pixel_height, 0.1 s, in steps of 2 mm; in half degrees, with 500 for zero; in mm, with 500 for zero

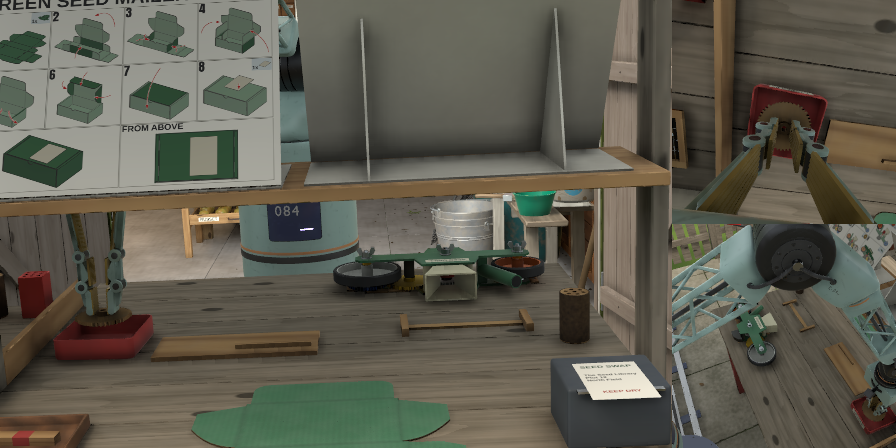R -406 432 1560, -1 99 -10, 100 0 -2, 20. Camera 1363, -1 21 98, 100 5 0

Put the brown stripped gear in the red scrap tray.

R102306458500500500480
